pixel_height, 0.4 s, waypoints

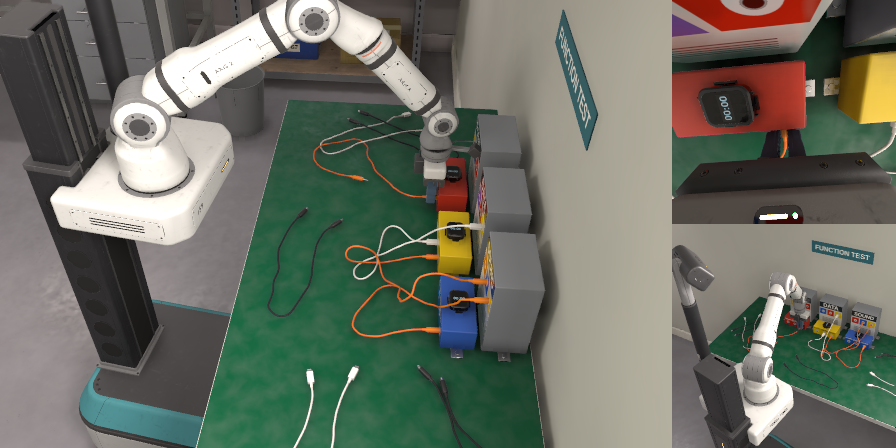R 220 1063 1248, 0 100 0, -9 0 -100, 9. Base. Camera 1090, 0 68 73, 100 0 0

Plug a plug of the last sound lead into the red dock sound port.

R429195027500500500516 B500500500
